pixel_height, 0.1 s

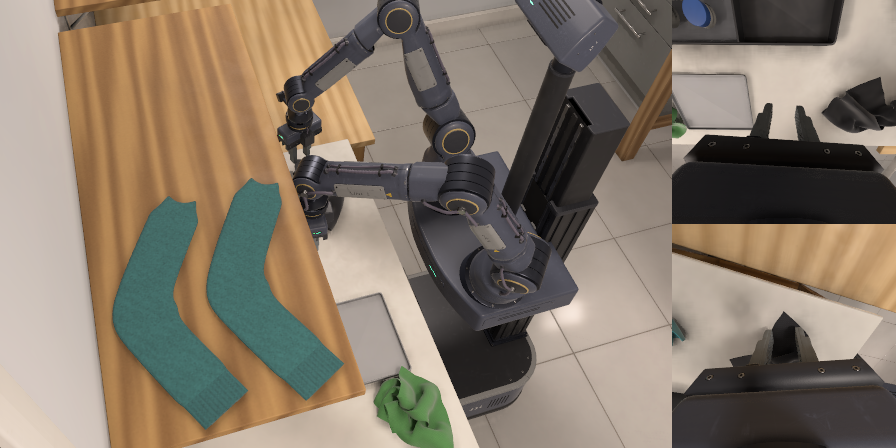R -52 1421 1217, 0 100 0, 79 0 61, 32. L -14 1305 867, 0 100 0, -22 0 98, 32. Base. Camera 1466, 3 82 57, 100 -3 0

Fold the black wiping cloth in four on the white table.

R299154043 L311239161 B500500500
